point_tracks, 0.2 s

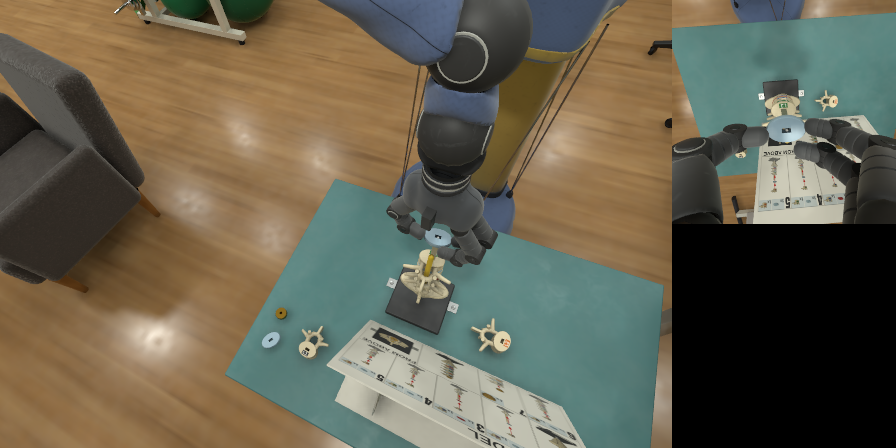R 166 31 614, 15 50 85, 82 42 -39, 35, tips 0 -29 159, 15 33 160, -15 23 158. Base. Camera 871, -11 -48 -87
0: (440.1, 202.3, 0.512)
1: (418.5, 234.3, 0.625)
2: (448.4, 248.4, 0.604)
3: (0.000, -0.029, 0.159)
4: (0.015, 0.033, 0.160)
5: (-0.015, 0.023, 0.158)
base: (0.000, 0.000, 0.000)

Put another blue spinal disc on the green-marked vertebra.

0: (440.5, 205.2, 0.517)
1: (422.4, 238.0, 0.628)
2: (444.0, 248.3, 0.613)
3: (0.000, -0.025, 0.157)
4: (0.015, 0.024, 0.157)
